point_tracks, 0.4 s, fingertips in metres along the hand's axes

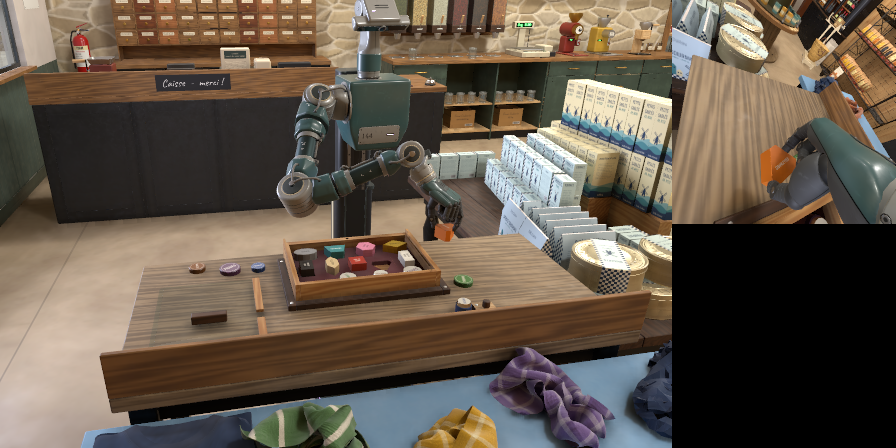R 300 4 1468, 1 92 40, 91 16 -39, 27, tips 15 18 124, 15 74 125, 7 45 63, -10 42 56, -22 42 51. Base. Camera 699, 1 -92 -40
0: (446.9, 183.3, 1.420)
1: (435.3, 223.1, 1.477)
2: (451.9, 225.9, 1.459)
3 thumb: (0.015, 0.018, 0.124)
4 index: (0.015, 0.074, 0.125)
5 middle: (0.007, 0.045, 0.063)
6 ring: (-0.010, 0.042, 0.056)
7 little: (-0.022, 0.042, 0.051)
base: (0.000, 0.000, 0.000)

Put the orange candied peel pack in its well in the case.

0: (414.8, 187.8, 1.388)
1: (406.7, 228.9, 1.442)
2: (417.9, 230.6, 1.431)
3 thumb: (0.017, 0.045, 0.117)
4 index: (0.018, 0.049, 0.118)
6 ring: (-0.010, 0.042, 0.057)
7 little: (-0.021, 0.042, 0.051)
